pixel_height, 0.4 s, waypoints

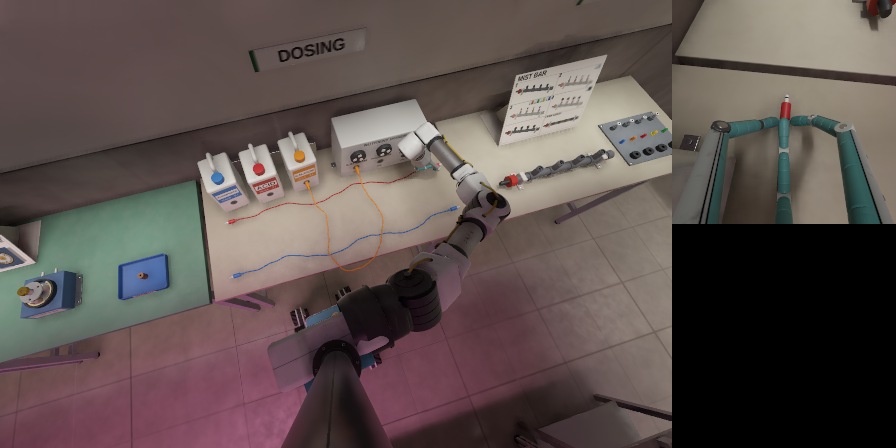R 424 1070 686, 54 81 22, -4 29 -96, 19, tips 0 -16 199, 15 9 199, 12 -7 185. Base. Camera 1078, 0 93 36, 100 0 0

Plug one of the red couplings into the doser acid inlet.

R430166009500499500489t500507501i492495499m500500501 B500500500
